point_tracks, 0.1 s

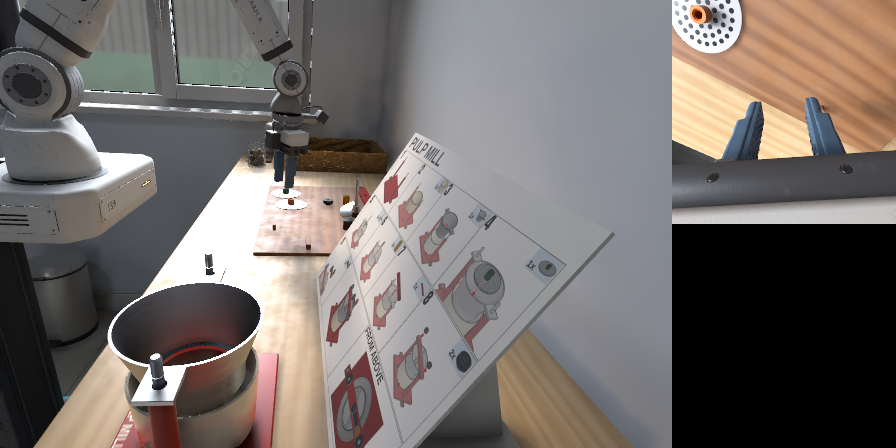R -122 -104 898, -11 90 42, 61 39 -69, 36. Base. Camera 1202, 6 -93 -36
0: (285.9, 126.8, 0.848)
1: (276.8, 174.9, 0.917)
2: (289.3, 182.5, 0.878)
base: (0.000, 0.000, 0.000)

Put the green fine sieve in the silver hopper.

0: (285.6, 128.0, 0.903)
1: (278.0, 173.6, 0.973)
2: (289.3, 180.4, 0.933)
